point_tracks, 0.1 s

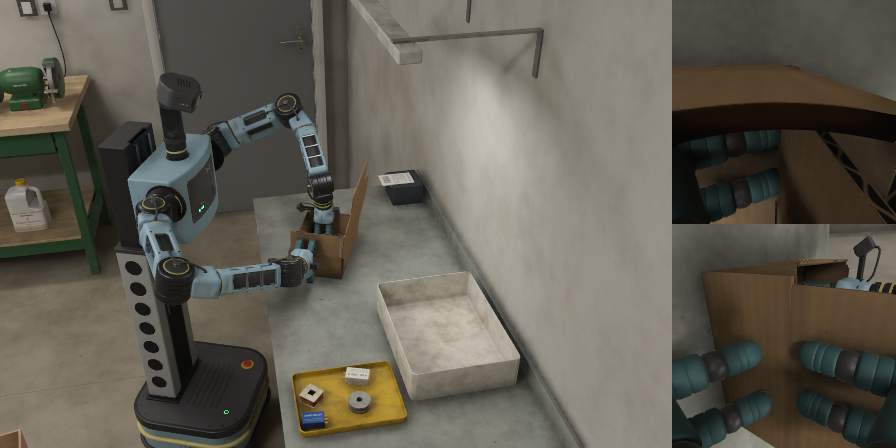R -80 100 1995, 20 -14 97, 6 -99 -15, 20, tips 19 -20 108, 19 16 107, -19 16 106, -19 -16 106. L -30 34 2236, 7 72 70, 20 -69 69, 3, tips 19 12 106, 19 -8 105, -19 -8 104, -19 11 106. Base. Camera 1222, -2 -85 -53
0: (297.8, 264.4, 1.879)
1: (307.5, 263.1, 1.998)
2: (308.3, 249.9, 1.992)
3: (0.019, -0.020, 0.108)
4: (0.019, 0.016, 0.107)
5: (-0.019, 0.016, 0.106)
6: (-0.019, -0.016, 0.106)
10: (323.2, 206.8, 2.153)
11: (326.8, 230.7, 2.245)
12: (325.3, 235.7, 2.228)
13: (0.019, 0.012, 0.106)
14: (0.019, -0.008, 0.105)
15: (-0.019, -0.008, 0.104)
16: (-0.019, 0.011, 0.106)
base: (0.000, 0.000, 0.000)

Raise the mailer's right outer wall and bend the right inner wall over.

0: (297.5, 259.9, 1.890)
1: (307.0, 262.4, 2.011)
2: (308.1, 243.7, 2.003)
3: (0.019, -0.027, 0.111)
4: (0.019, 0.026, 0.111)
5: (-0.019, 0.031, 0.112)
6: (-0.019, -0.026, 0.111)
10: (323.1, 206.7, 2.152)
11: (326.6, 231.1, 2.243)
12: (325.4, 235.3, 2.229)
13: (0.019, 0.004, 0.100)
14: (0.019, 0.006, 0.092)
15: (-0.019, 0.003, 0.095)
16: (-0.019, -0.004, 0.090)
